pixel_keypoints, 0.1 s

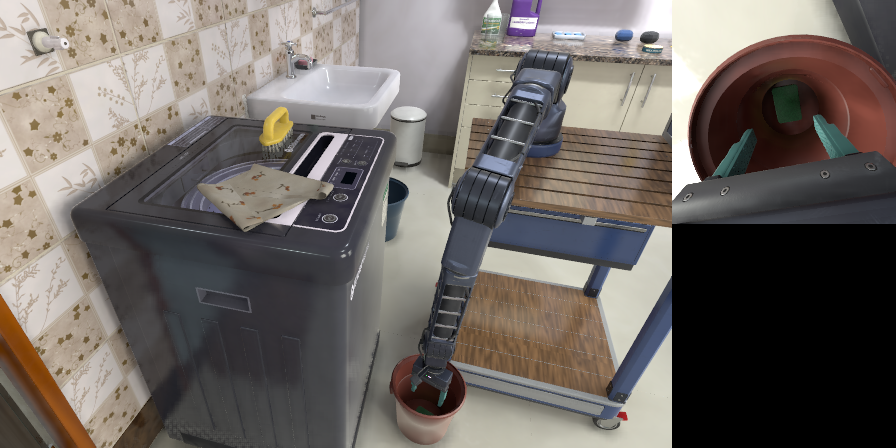R 289 539 1338, -3 86 51, -81 -32 49, 80. Camera 1391, -1 -83 -56

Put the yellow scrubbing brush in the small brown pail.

R598687463607740465577716466
